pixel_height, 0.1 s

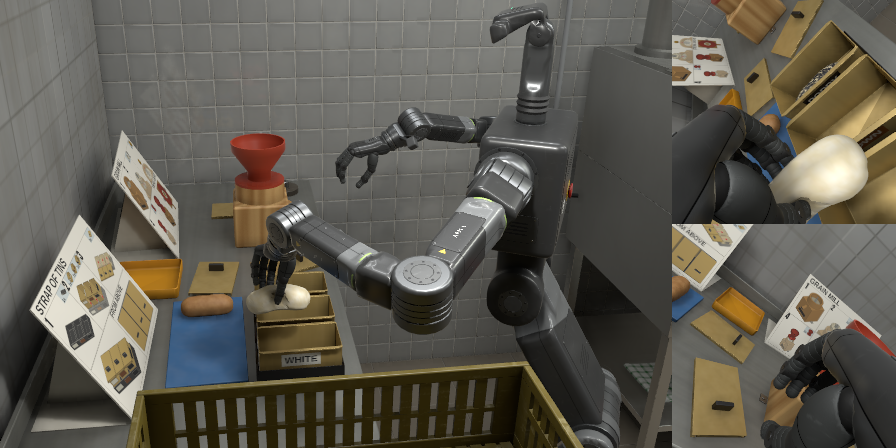R 45 660 1768, -36 93 -4, -93 -36 -12, 30, tips 15 25 124, 21 70 125, 4 69 125, -12 70 121, -27 72 109. L -119 717 1271, -19 98 -3, 17 0 -99, 26, tips 16 -21 125, 21 -63 126, 4 -61 126, -13 -57 122, -28 -56 109. Base. Camera 900, 0 41 91, 100 -1 0

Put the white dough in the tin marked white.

R351180241t500500500i500500500m500500500r500499500l500500500 L292297179501502499485t499494499i500504499m500502499r501502499l500500500 B500500500
